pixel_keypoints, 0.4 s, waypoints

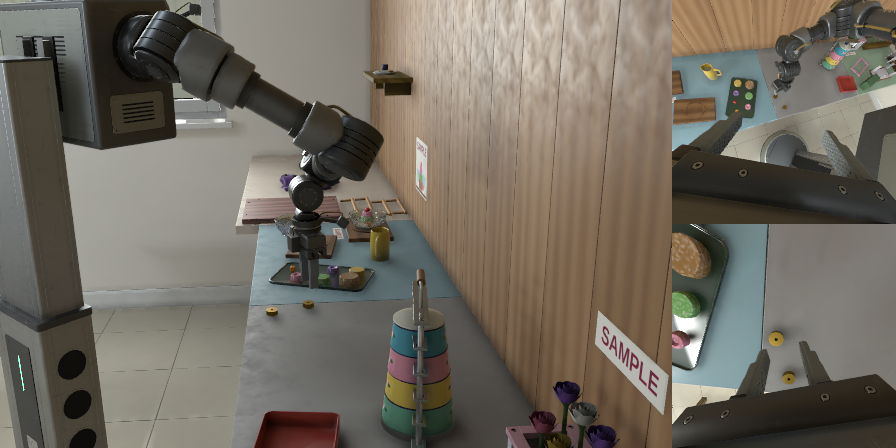R -61 129 1614, 3 95 30, 41 26 -88, 42. L -323 -344 1624, 54 83 -9, -43 18 -88, 110. Base. Camera 659, -2 -96 -28

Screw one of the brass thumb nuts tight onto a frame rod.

R469509511465576509476588510 L336219500345280500378280500 B500500500
